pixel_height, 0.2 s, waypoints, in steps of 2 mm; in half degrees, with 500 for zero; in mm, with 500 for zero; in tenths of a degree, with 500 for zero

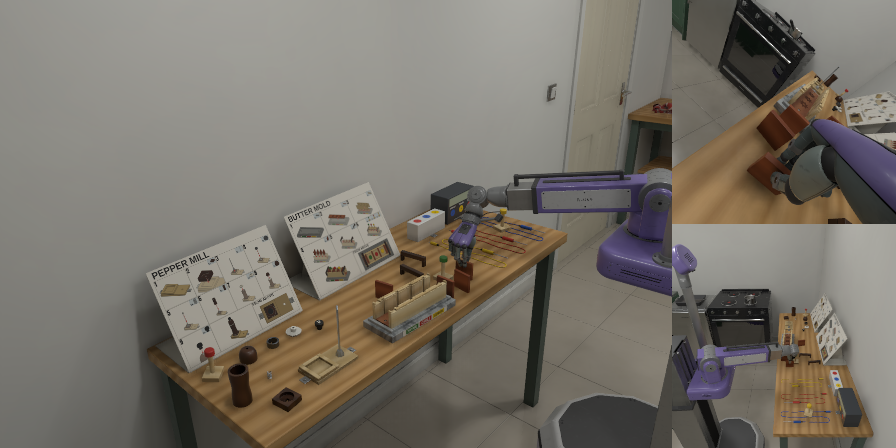R 392 945 1761, 0 100 0, -64 0 -76, 5, tips 16 38 123, 21 59 122, 4 58 123, -8 31 78, -18 32 71. Base. Camera 1865, -2 40 91, 100 5 0

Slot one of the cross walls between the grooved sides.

R464258466500500500495t500513495i500493499m500494497r500500500l500500500 B500500500
